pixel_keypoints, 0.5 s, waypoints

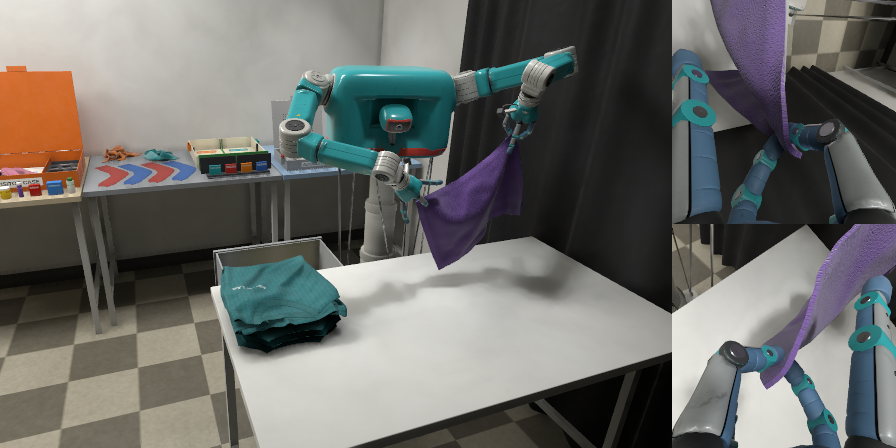R 268 -67 1525, 60 44 67, 47 48 -74, 0, tips 0 -9 120, 81 0 120, 0 5 118, -75 0 122. L 554 -271 1539, -6 68 73, -91 -33 23, 0, tips 0 6 120, 83 0 119, 0 -6 120, -85 0 117. Base. Camera 1615, 3 -92 -39

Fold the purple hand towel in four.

R566418503578458497580461501t500517488i505500498m500478483r500500500 L686333528672382522678385519t500483488i502500498m500526478r499500500 B500500500
